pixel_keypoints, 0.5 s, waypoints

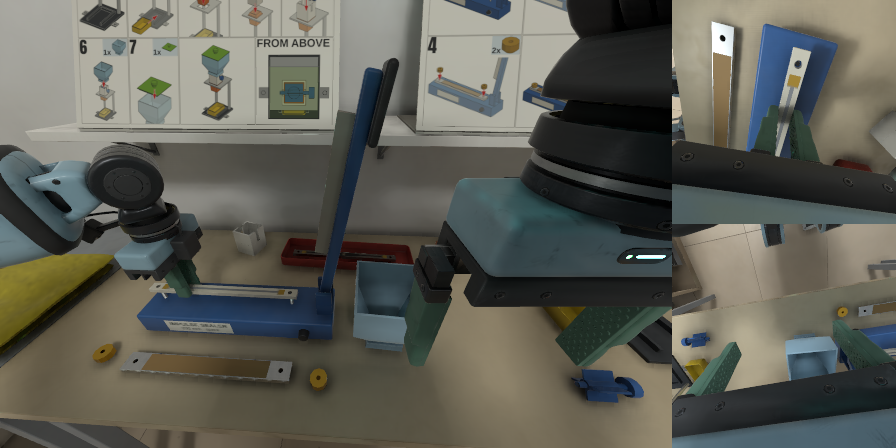R 120 88 165, 0 84 55, -100 0 0, 110. L -269 111 406, 0 83 55, 5 -55 83, 15. Base. Camera 1152, 0 -84 -54

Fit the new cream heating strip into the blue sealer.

R766458498 L326518517358589499351602530 B500500500
